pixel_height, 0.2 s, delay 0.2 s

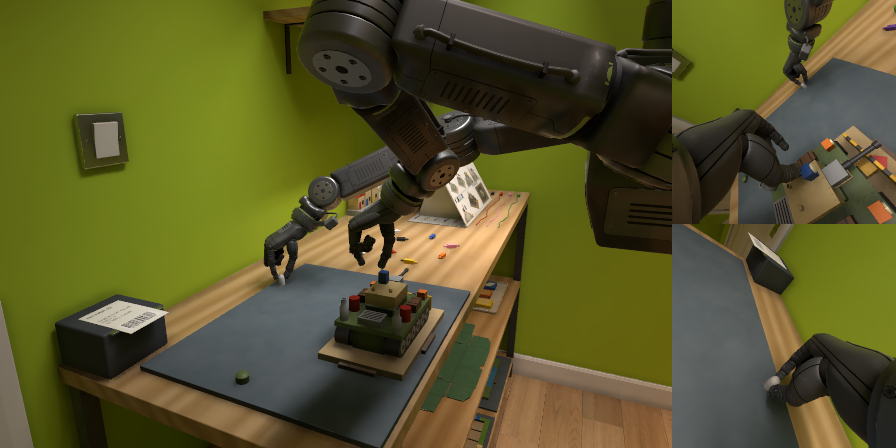R -129 377 957, -8 100 -3, -95 -9 -30, 4, tips 12 26 105, 13 47 106, 5 36 62, -9 34 55, -18 33 50. L 55 275 751, 0 100 0, 90 0 -44, 12, tips 14 -22 104, 12 -57 105, 6 -36 62, -8 -34 55, -18 -33 50. Base. Camera 411, 0 27 96, 100 2 0

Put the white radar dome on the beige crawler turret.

R283271045500502500496t502516494i502485494m500500495r500500496l501500496 L324274135500513499501t500500500i500500500m500500500r500500500l500500500 B500500500
